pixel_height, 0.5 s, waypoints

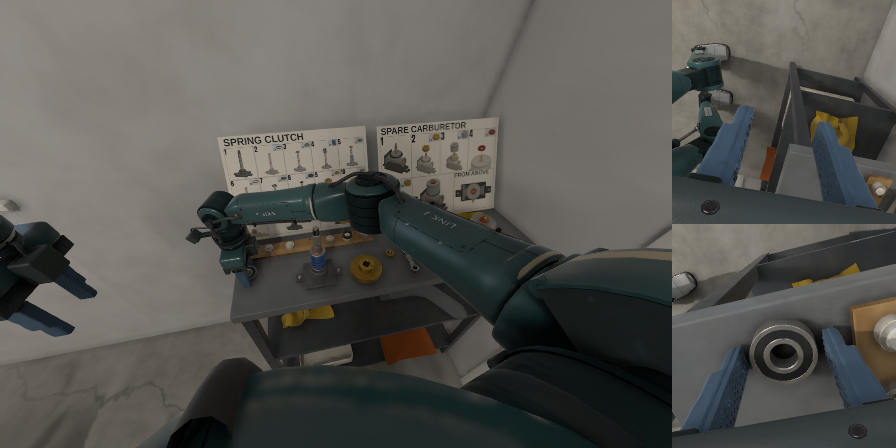R -231 489 344, -1 100 0, -20 0 98, 57. L -381 309 154, 0 100 -1, -20 1 98, 46. Base. Camera 505, 0 68 74, 100 0 0

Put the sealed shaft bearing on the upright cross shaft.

R246271016500500500475 B500500500
